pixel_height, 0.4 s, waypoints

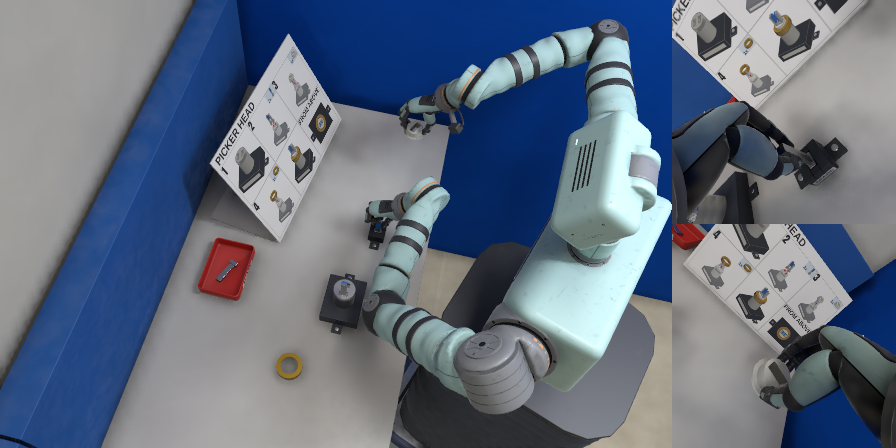R 220 1179 923, 0 100 0, -91 0 41, 31, tips 14 18 104, 17 62 105, 3 60 105. L 140 1332 750, 0 100 0, 97 0 -23, 2, tips 13 -28 104, 13 -49 105, 5 -36 62. Base. Camera 1397, 2 87 49, 100 -3 0

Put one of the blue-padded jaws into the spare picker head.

R415126218500500500485t500517496i500487497m500495499 L378219080500500500498t501489496i502510497m500500495 B500500500
